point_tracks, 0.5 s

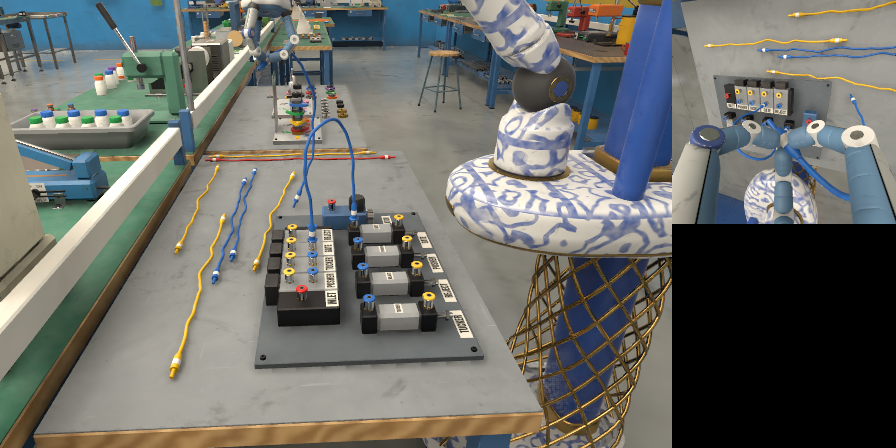R -135 -312 936, -3 98 17, 45 -14 88, 10, tips 0 -13 132, 11 7 132, -12 6 132. Base. Camera 1309, -1 -89 -45
0: (265.0, -5.2, 0.915)
1: (260.4, 60.0, 0.923)
2: (269.4, 62.3, 0.949)
3: (0.000, -0.013, 0.132)
4: (0.011, 0.007, 0.132)
5: (-0.012, 0.006, 0.132)
base: (0.000, 0.000, 0.000)

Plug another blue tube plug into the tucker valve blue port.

0: (236.9, 44.4, 0.818)
1: (256.8, 109.5, 0.893)
2: (259.7, 103.6, 0.907)
3: (0.000, -0.011, 0.131)
4: (0.002, 0.005, 0.126)
5: (-0.003, 0.004, 0.127)
